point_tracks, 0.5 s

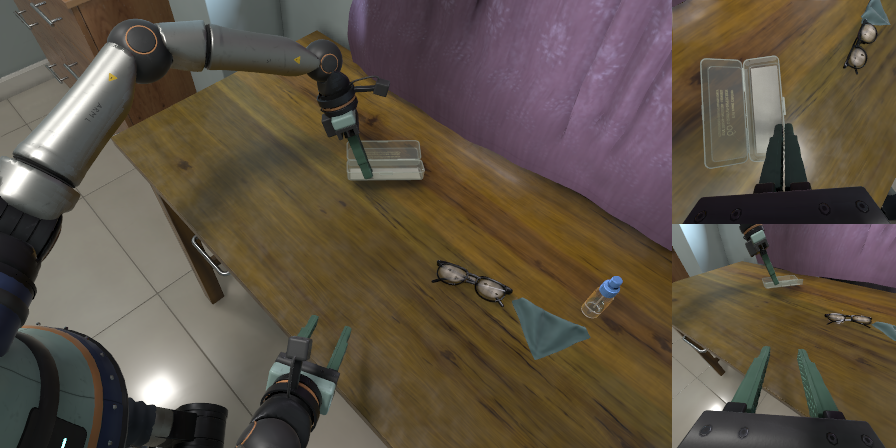R -11 155 709, 26 -37 89, 94 29 -15, 40. L 60 -104 941, 36 75 56, -2 60 -80, 2. Camera 1508, -2 -59 -80
0: (301.2, 383.3, 0.602)
1: (308.7, 322.1, 0.713)
2: (347.0, 335.5, 0.704)
10: (344.1, 115.9, 0.874)
11: (366.0, 172.6, 0.932)
12: (365.7, 166.8, 0.949)

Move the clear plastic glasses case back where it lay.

0: (301.1, 383.3, 0.602)
1: (308.6, 322.1, 0.713)
2: (347.0, 335.5, 0.704)
10: (344.4, 124.7, 0.893)
11: (366.9, 178.6, 0.953)
12: (366.2, 173.2, 0.969)
